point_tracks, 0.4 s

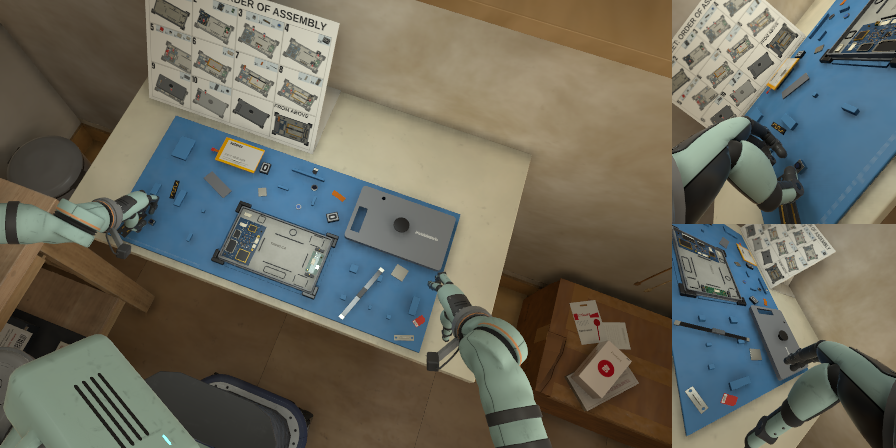R 188 155 883, -3 37 93, -15 -92 36, 81, tips 13 -10 103, 18 89 104, 3 90 105. L -398 -12 1030, -3 36 93, -45 83 -34, 7, tips 15 -25 91, 15 -53 92, 6 -37 62. Base. Camera 996, 3 -36 -93
0: (456.1, 293.0, 0.771)
1: (445.3, 336.4, 0.865)
2: (432.7, 281.9, 0.901)
3: (0.013, -0.010, 0.103)
4: (0.018, 0.089, 0.104)
5: (0.003, 0.090, 0.105)
10: (126.1, 193.5, 0.918)
11: (143.3, 222.5, 1.025)
12: (150.6, 212.1, 1.034)
13: (0.015, -0.025, 0.091)
14: (0.015, -0.053, 0.092)
15: (0.006, -0.037, 0.062)
base: (0.000, 0.000, 0.000)

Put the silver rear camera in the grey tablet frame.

0: (456.1, 292.9, 0.771)
1: (445.3, 336.4, 0.865)
2: (432.7, 281.8, 0.901)
10: (130.7, 198.3, 0.936)
11: (147.1, 226.4, 1.043)
12: (154.3, 216.0, 1.052)
13: (0.015, -0.026, 0.091)
14: (0.015, -0.053, 0.091)
15: (0.005, -0.036, 0.062)
